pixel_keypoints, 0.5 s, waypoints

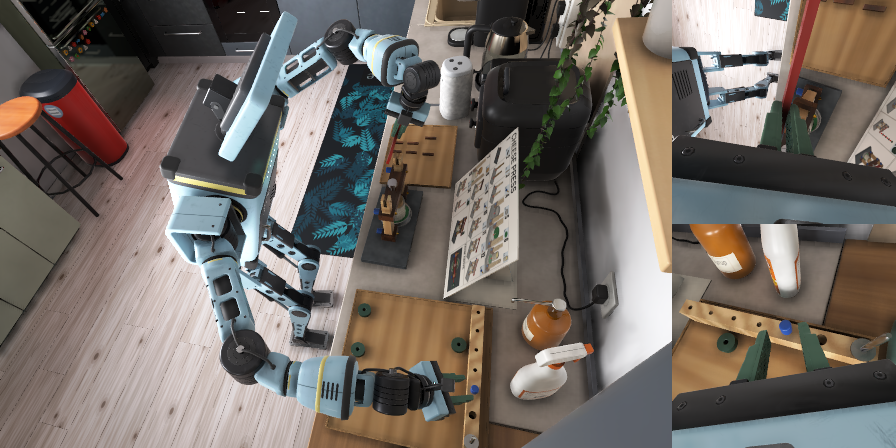R 284 369 942, 84 16 51, 22 77 -60, 34. L 179 -267 1228, -17 48 86, 94 33 0, 7. Base. Camera 2028, -17 -56 -81

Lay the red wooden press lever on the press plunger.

R586747499620726499630762499 L567378428557422435550420435 B500500500
